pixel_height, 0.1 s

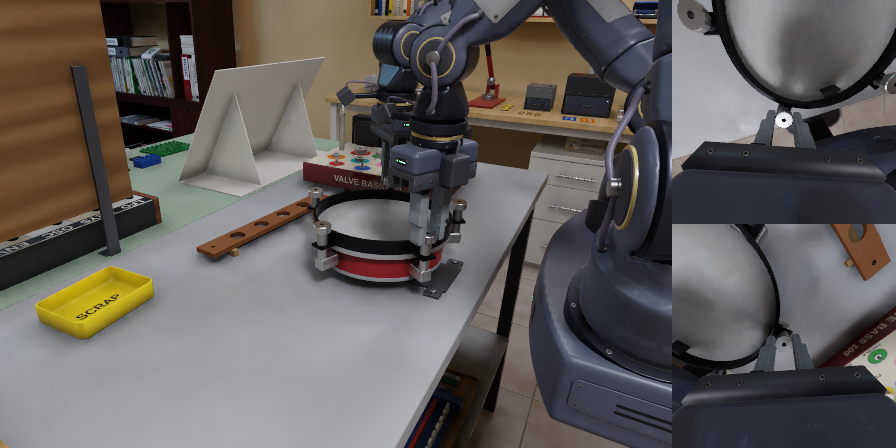R 101 264 807, 0 100 0, -27 0 96, 23. L 125 264 574, 0 100 0, 82 0 57, 25. Base. Camera 369, 0 40 91, 100 -1 0

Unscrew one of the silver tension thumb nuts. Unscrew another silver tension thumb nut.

R390177105500500500511 L427231106500500500515 B500500500
